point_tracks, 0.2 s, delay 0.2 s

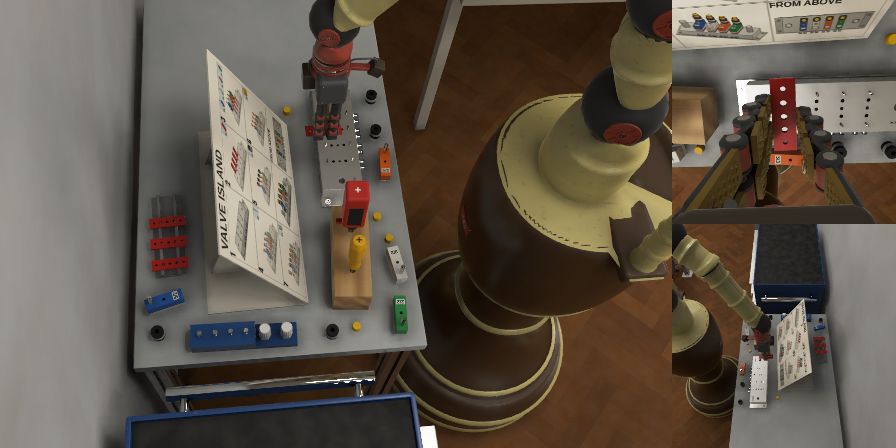R -22 -189 1335, -8 46 88, -11 -88 45, 22. Base. Camera 1280, 7 -46 -89
0: (327.5, 83.5, 1.229)
1: (324.5, 132.9, 1.326)
2: (322.2, 115.0, 1.345)
base: (0.000, 0.000, 0.000)

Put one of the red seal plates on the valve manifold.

0: (344.6, 109.1, 1.312)
1: (340.6, 152.8, 1.410)
2: (338.4, 137.2, 1.427)
